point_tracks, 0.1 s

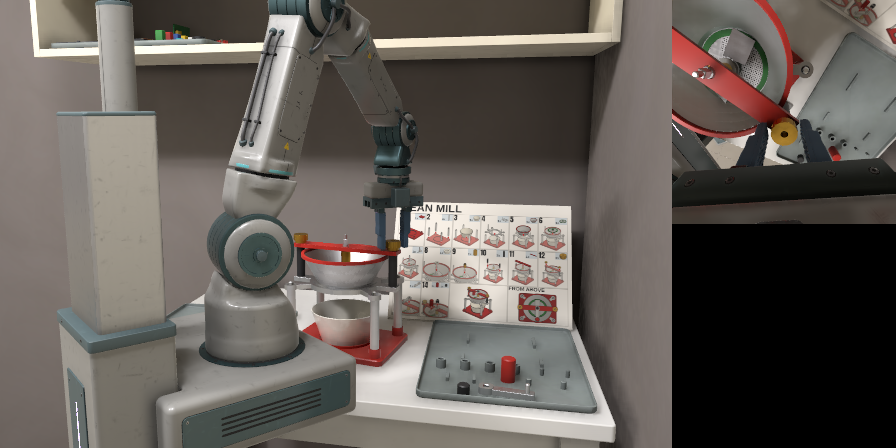R 114 36 1298, 1 98 17, 94 -6 32, 38. Base. Camera 495, 0 -98 -17
0: (392.4, 181.5, 1.277)
1: (378.4, 242.2, 1.289)
2: (405.0, 240.1, 1.308)
base: (0.000, 0.000, 0.000)

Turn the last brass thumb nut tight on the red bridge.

0: (392.6, 181.6, 1.277)
1: (383.3, 243.5, 1.276)
2: (400.5, 239.0, 1.319)
